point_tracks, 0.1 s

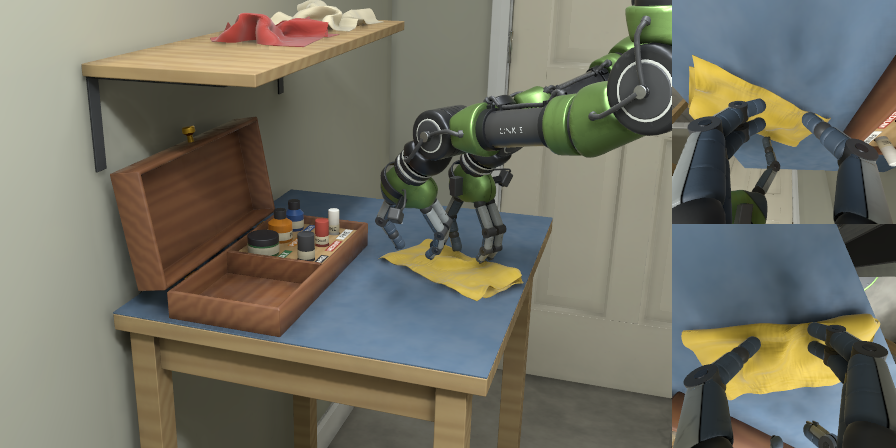R 235 41 1473, 3 96 29, 58 22 -78, 52, tips 0 -35 146, 12 34 146, -12 34 147. L 131 32 1388, 15 78 60, -90 -15 42, 40, tips 0 29 146, 12 -28 147, -12 -28 146. Base. Camera 559, 0 -94 -33
0: (471.1, 179.6, 1.438)
1: (455.7, 241.8, 1.501)
2: (485.0, 251.7, 1.445)
3: (0.000, -0.035, 0.146)
4: (0.012, 0.034, 0.146)
5: (-0.012, 0.034, 0.147)
10: (407.3, 183.2, 1.316)
11: (397.8, 239.9, 1.400)
12: (432.0, 245.6, 1.375)
13: (0.000, 0.029, 0.146)
14: (0.012, -0.028, 0.147)
15: (-0.012, -0.028, 0.146)
base: (0.000, 0.000, 0.000)

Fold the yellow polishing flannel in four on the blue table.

0: (471.2, 180.6, 1.439)
1: (455.8, 242.7, 1.502)
2: (485.0, 252.6, 1.445)
10: (407.4, 183.2, 1.316)
11: (397.9, 239.9, 1.400)
12: (432.1, 245.6, 1.375)
